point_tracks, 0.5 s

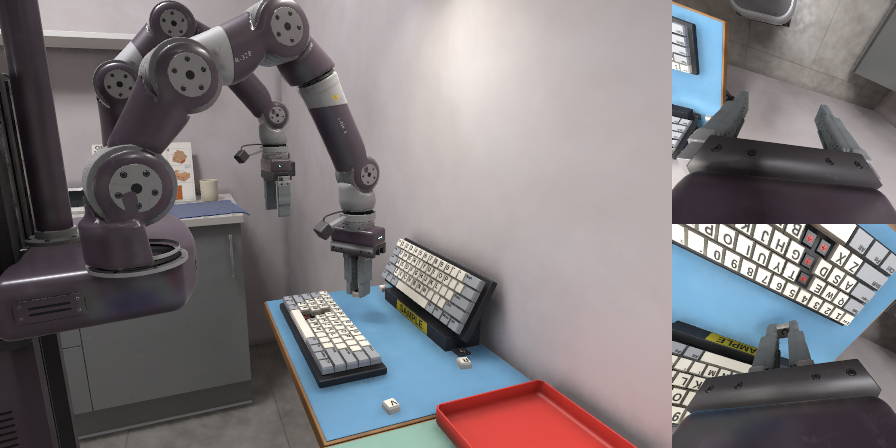R 43 124 821, 2 98 22, -81 -11 57, 17. L -146 -40 1050, 1 98 22, -44 -19 88, 94. Base. Camera 369, -2 -97 -22
0: (356.8, 226.9, 0.795)
1: (365.3, 288.7, 0.811)
2: (349.4, 284.9, 0.832)
10: (274.2, 158.4, 1.023)
11: (269.6, 203.5, 1.100)
12: (284.0, 210.9, 1.000)
base: (0.000, 0.000, 0.000)

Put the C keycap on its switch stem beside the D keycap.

0: (330.9, 229.4, 0.780)
1: (330.9, 293.6, 0.790)
2: (333.4, 287.2, 0.822)
10: (274.1, 158.4, 1.023)
11: (269.6, 203.5, 1.100)
12: (284.0, 210.9, 1.000)
